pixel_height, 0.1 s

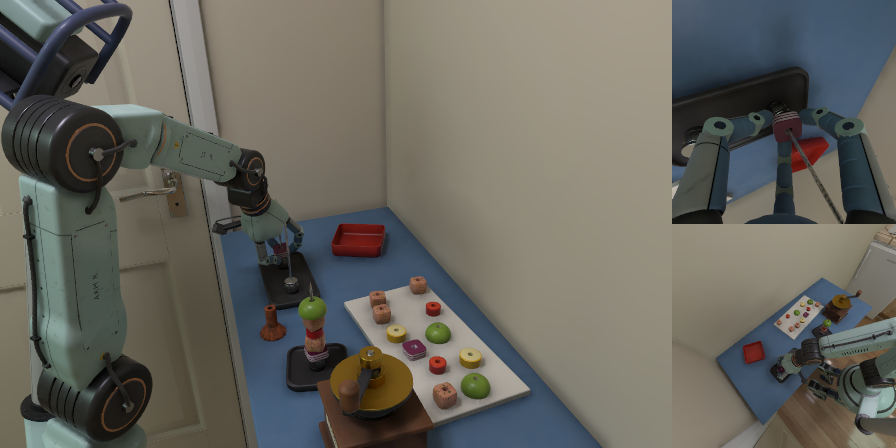R -147 555 1020, 17 89 41, 36 -45 82, 33, tips 0 -22 145, 23 15 147, -21 13 146. Base. Camera 605, -2 44 90, 100 5 0

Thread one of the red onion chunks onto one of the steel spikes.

R280250049500500500506t500496500i503500500m498502500
